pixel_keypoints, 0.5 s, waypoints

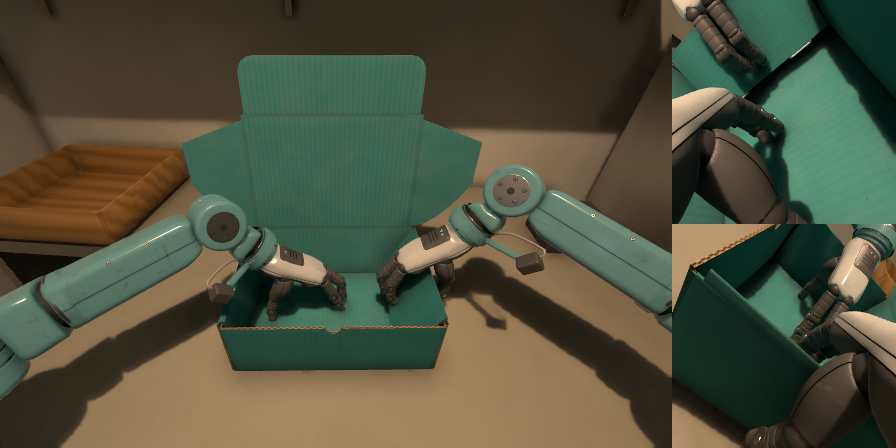R 129 121 523, -1 81 59, -100 -3 3, 57, tips 15 10 125, 20 82 125, 4 83 125. L -50 147 547, 3 80 59, -98 15 -16, 96, tips 15 11 122, 22 -106 124, 4 -106 125. Base. Head 0 36. Camera 452, 0 -81 -58

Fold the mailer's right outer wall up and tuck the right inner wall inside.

R588523506595608503558606504t500507499i501490500m500492500 L464547505439634505502615503t501496501i500502500m499507502 B500500500 E500501
